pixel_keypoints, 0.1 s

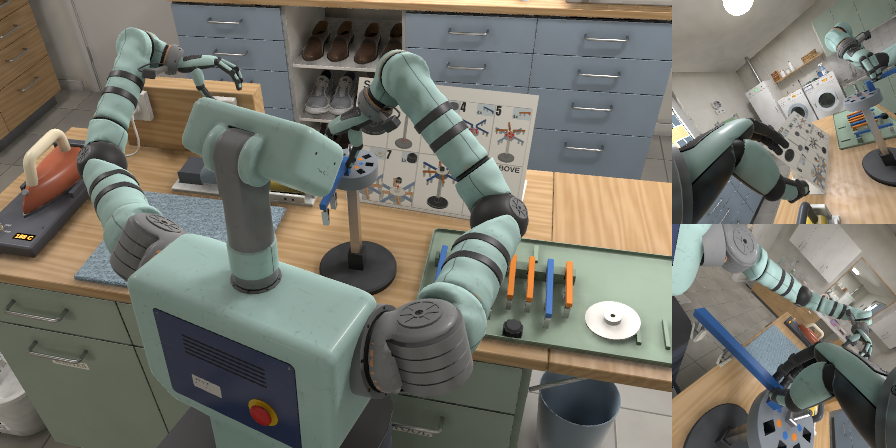R 14 -114 1201, 0 80 60, -97 -15 21, 7, tips 13 30 104, 20 49 105, 5 49 105. L -237 -282 1410, 54 77 34, -83 54 12, 48, tips 13 -9 104, 18 -70 105, 3 -70 105. Base. Camera 1879, -7 -77 -64

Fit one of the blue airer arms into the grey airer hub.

R506324504511413505501410503t502520492i498491497m499490496 L356233500376318500404290500t500500500i500500500m500500500
